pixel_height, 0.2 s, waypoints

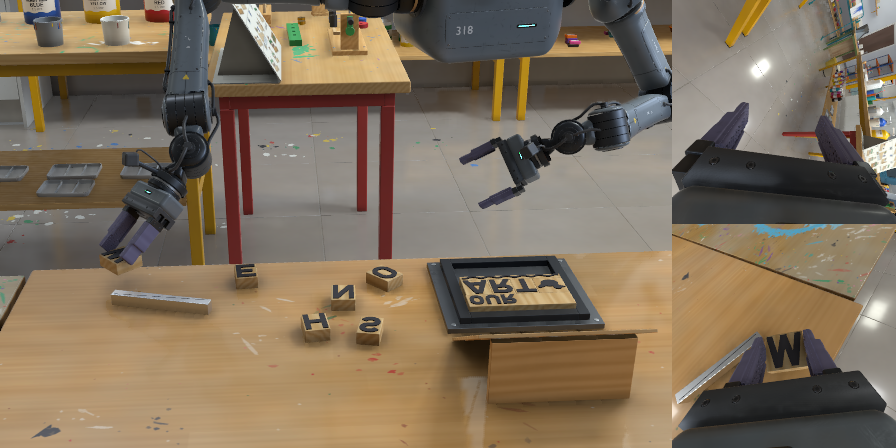R -377 694 1444, -56 62 -55, -71 0 71, 53. L 285 718 1811, -87 49 8, -33 -70 63, 94. Base. Camera 760, 0 41 91, 100 1 0

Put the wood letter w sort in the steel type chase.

R144239083501491499489 L475181041 B500500500
